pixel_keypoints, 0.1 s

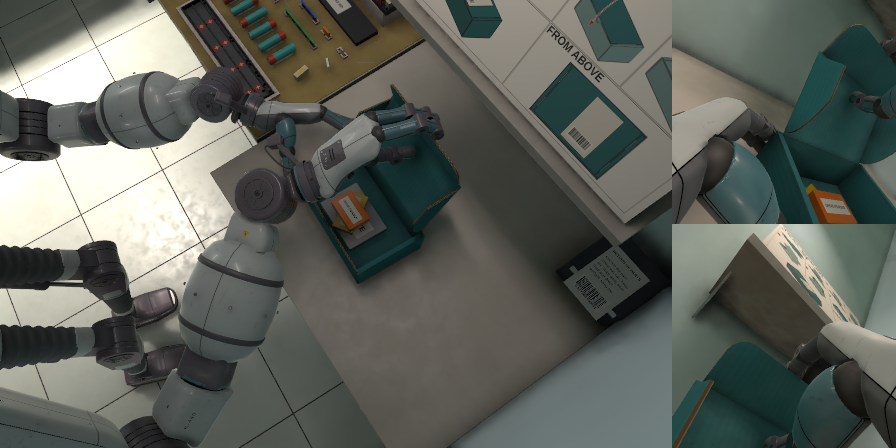R 126 -133 816, 90 -11 42, 35 -41 -84, 55, tips 21 22 153, 30 99 155, 6 96 155. L -12 -110 984, 50 87 4, -86 50 -11, 119, tips 24 16 150, 29 -136 150, 6 -134 153. Base. Camera 934, -6 -33 -94

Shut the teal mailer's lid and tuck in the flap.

R510393537568400524586365528t501503500i500497500m500498500 L461329501462438502523388500t496472504i501528507m500515502 B500500500
